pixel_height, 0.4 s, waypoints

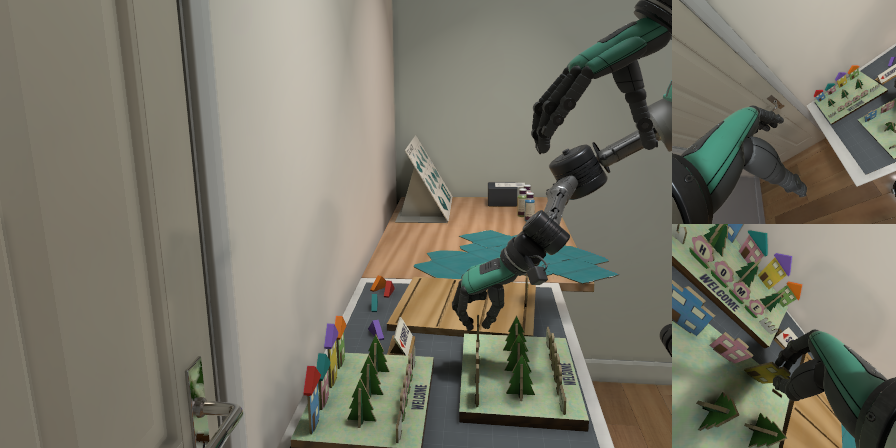R 248 513 1188, -1 97 25, -98 -5 19, 14, tips 15 32 124, 24 61 125, 7 61 125, -10 42 57, -22 41 52. L 296 115 779, 0 100 0, 98 0 -19, 96, tips 15 12 123, 21 -106 124, 4 -106 125, -13 -107 122, -28 -104 102. Base. Camera 621, -1 25 97, 100 4 0

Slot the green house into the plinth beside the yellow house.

R478309129499500500501t500500500i500501500m500501500r500498508l501499507 B500500500
